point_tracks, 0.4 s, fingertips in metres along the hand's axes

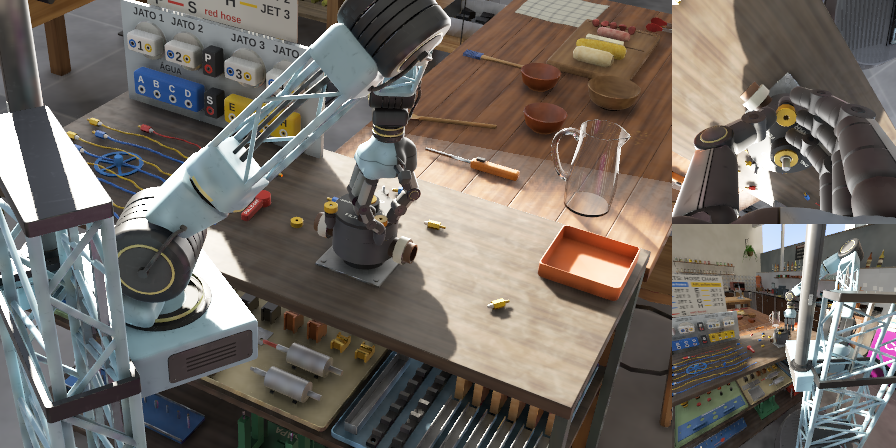R 91 -19 1880, -3 83 55, -96 12 -24, 23, tips 0 -21 176, 30 16 177, 0 25 179, -30 14 177. Base. Camera 2010, 4 -83 -56
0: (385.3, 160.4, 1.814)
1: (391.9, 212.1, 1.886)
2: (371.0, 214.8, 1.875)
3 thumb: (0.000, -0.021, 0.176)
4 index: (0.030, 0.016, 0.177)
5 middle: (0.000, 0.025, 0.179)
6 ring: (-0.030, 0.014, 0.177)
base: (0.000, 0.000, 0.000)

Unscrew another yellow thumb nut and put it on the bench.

0: (385.8, 153.9, 1.806)
1: (388.8, 206.6, 1.876)
2: (375.2, 208.3, 1.869)
3 thumb: (0.000, -0.012, 0.173)
4 index: (0.030, 0.014, 0.177)
5 middle: (0.000, 0.013, 0.176)
6 ring: (-0.030, 0.012, 0.176)
